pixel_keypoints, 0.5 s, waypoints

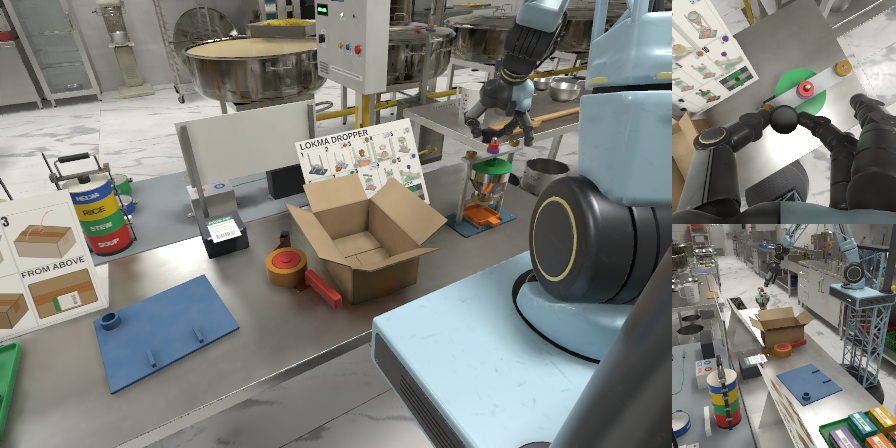R 407 -246 980, 6 47 88, 100 3 -8, 33, tips 0 -29 175, 30 94 176, 0 27 177, -30 97 176. Camera 1470, -3 -83 -56

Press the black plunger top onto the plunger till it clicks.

R675302513655354513670355510t500520493i500501500m500470488r500500500
